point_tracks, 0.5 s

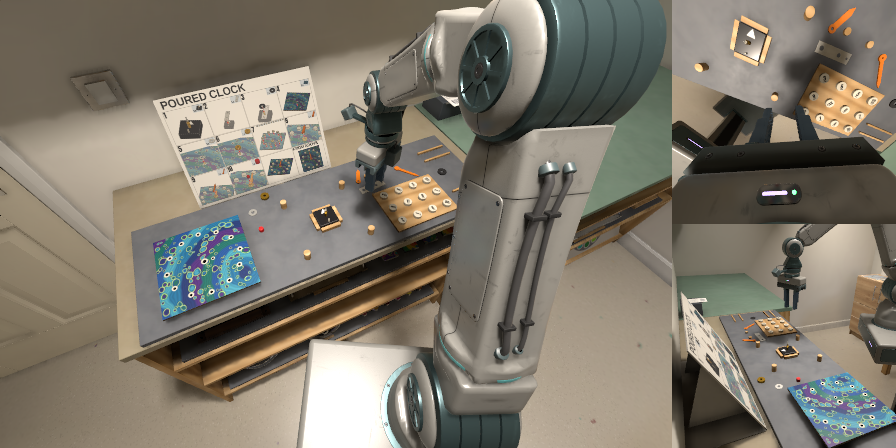R 92 -102 723, 0 61 80, 60 -64 48, 32. Base. Camera 696, 0 -59 -80
0: (379.6, 138.2, 0.627)
1: (367.7, 186.4, 0.710)
2: (379.6, 174.0, 0.735)
base: (0.000, 0.000, 0.000)

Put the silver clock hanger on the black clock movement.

0: (380.4, 141.1, 0.751)
1: (377.6, 182.9, 0.832)
2: (373.0, 169.8, 0.862)
